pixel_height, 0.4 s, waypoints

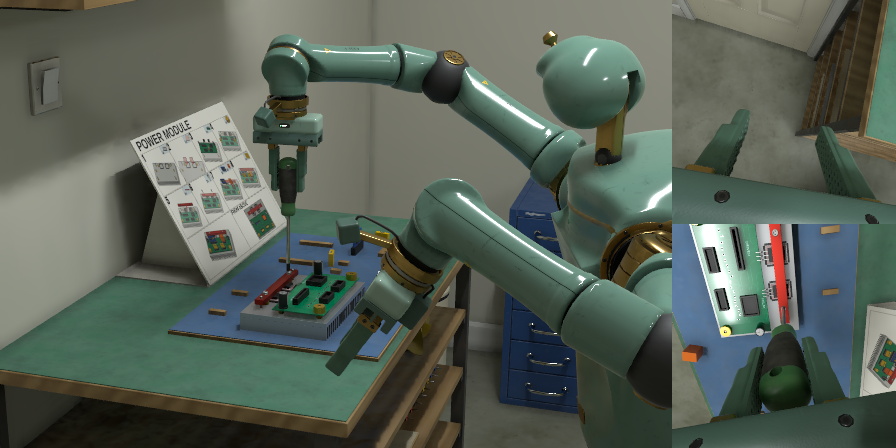R -79 481 1857, -1 100 2, -98 -1 20, 33. L 14 520 1220, -54 83 13, 24 1 97, 60. Camera 702, 0 29 96, 100 -1 0

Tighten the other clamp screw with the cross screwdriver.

R286184218500611499487 L344350182
